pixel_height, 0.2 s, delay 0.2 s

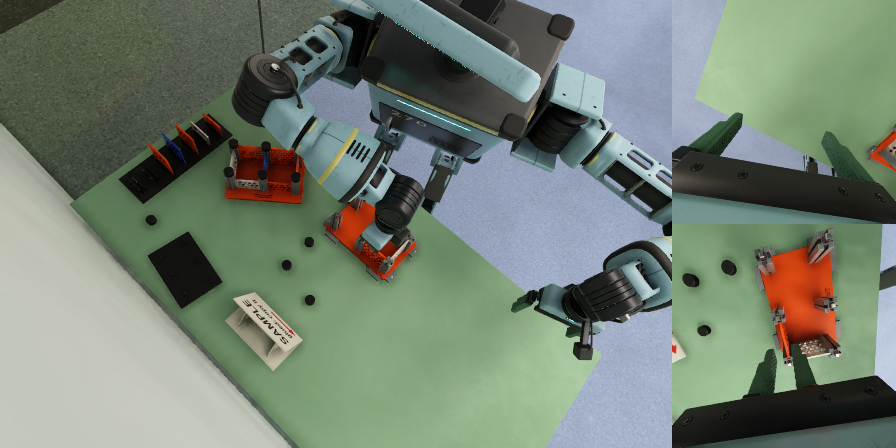R 170 898 352, -1 100 0, 68 0 73, 22. L 506 876 180, 0 100 0, -91 0 42, 110. Base. Camera 1028, 7 91 40, 100 -8 0

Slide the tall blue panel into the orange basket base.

R378241129500500500500 B499519461
